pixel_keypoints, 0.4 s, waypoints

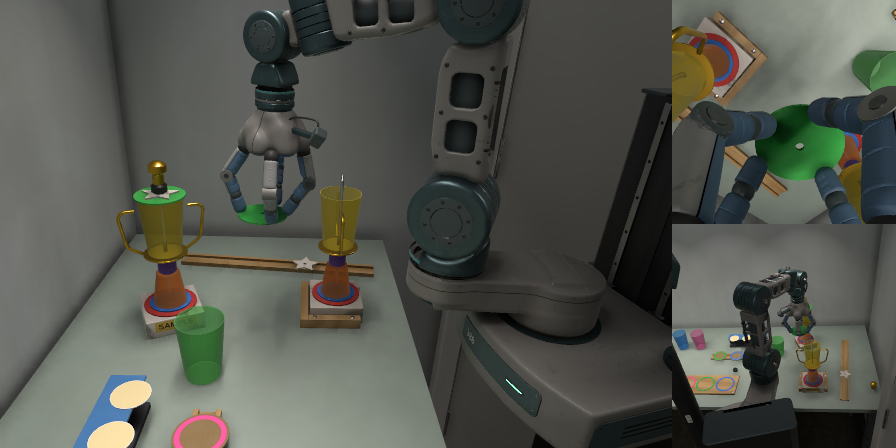R -103 -32 808, -6 91 42, -100 -5 -4, 58, tips 0 -22 157, 40 0 156, 0 54 158, -35 0 156. Base. Camera 553, 5 -91 -41

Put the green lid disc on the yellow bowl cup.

R487269527503379526466378525t500508497i494500498m500484498r508500498
